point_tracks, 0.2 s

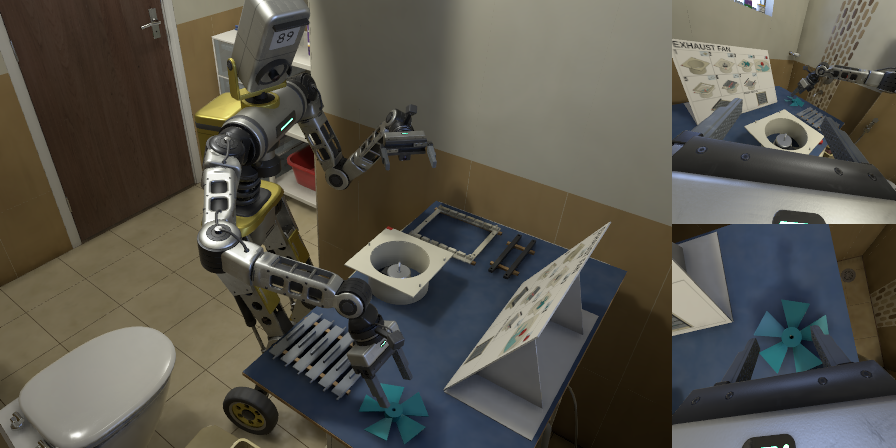R 116 321 1084, 40 88 26, -61 47 -64, 72. L 193 -157 1428, 6 66 -75, -100 6 -3, 110. Base. Camera 1810, -1 -81 -58
0: (370.2, 336.0, 1.053)
1: (406.2, 371.1, 1.114)
2: (380.8, 402.1, 1.055)
10: (402.3, 137.5, 1.518)
11: (384.5, 163.8, 1.426)
12: (434.3, 161.2, 1.430)
base: (0.000, 0.000, 0.000)

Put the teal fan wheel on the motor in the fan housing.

0: (369.4, 343.2, 1.053)
1: (405.7, 378.4, 1.113)
2: (379.9, 409.5, 1.054)
10: (402.3, 137.6, 1.518)
11: (384.5, 163.8, 1.426)
12: (434.3, 161.2, 1.430)
